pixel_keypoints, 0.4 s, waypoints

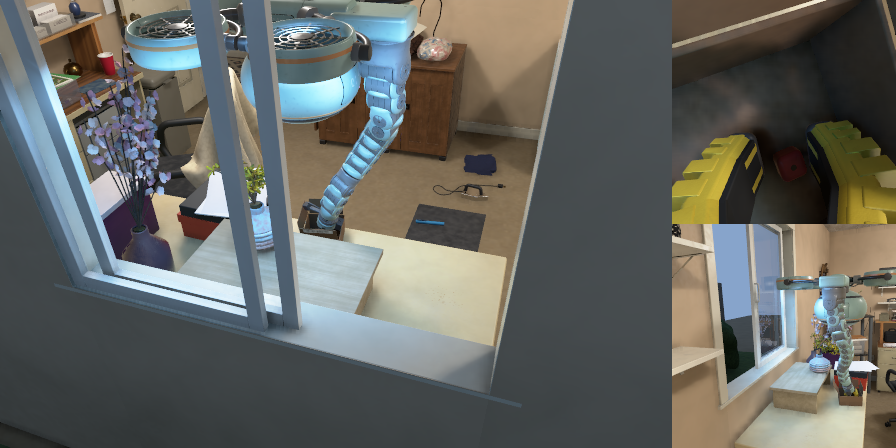R -45 28 1974, -17 51 84, 31 -79 53, 29. Camera 1216, -3 -81 -59

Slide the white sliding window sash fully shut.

R488476481481509484485497481
